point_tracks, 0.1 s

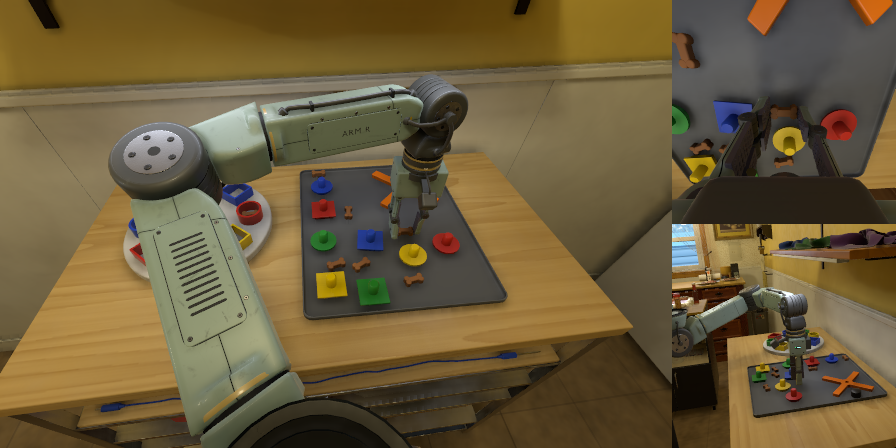R 141 2 610, 0 70 71, 100 -1 1, 34. Base. Head -7 45. Camera 1347, 0 -70 -71
0: (416.5, 175.9, 0.524)
1: (391.4, 224.2, 0.609)
2: (418.3, 224.1, 0.610)
base: (0.000, 0.000, 0.000)
head: (-0.126, 0.793)

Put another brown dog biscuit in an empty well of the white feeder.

0: (402.8, 159.6, 0.510)
1: (380.0, 212.0, 0.594)
2: (405.7, 210.7, 0.597)
